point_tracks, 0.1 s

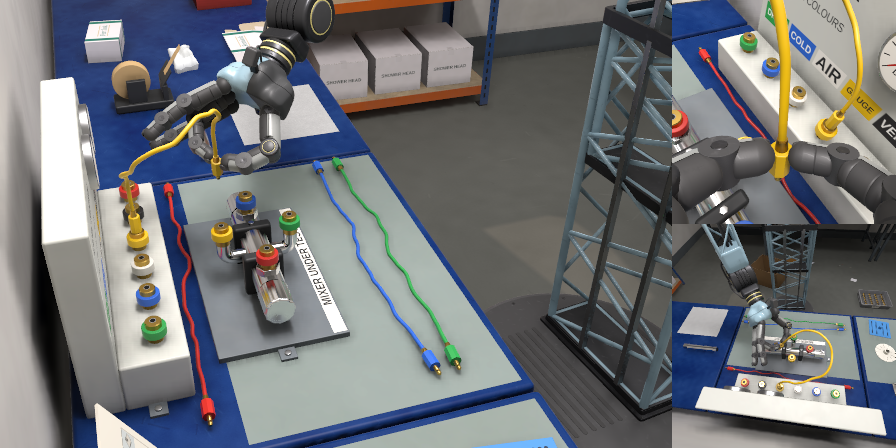R -177 -91 1186, -44 85 -28, -90 -39 21, 9, tips 0 -19 158, 30 95 176, 0 13 160, -30 107 171. Base. Camera 1574, 0 -82 -57
0: (252.4, 95.1, 1.220)
1: (222.5, 165.0, 1.183)
2: (205.6, 157.6, 1.189)
3: (0.000, -0.019, 0.158)
4: (0.030, 0.095, 0.176)
5: (0.000, 0.013, 0.160)
6: (-0.030, 0.107, 0.171)
base: (0.000, 0.000, 0.000)

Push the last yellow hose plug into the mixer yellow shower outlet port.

0: (251.3, 108.4, 1.222)
1: (220.7, 172.2, 1.167)
2: (208.5, 168.0, 1.172)
3: (0.000, 0.005, 0.141)
5: (0.000, -0.021, 0.134)
6: (-0.030, 0.108, 0.171)
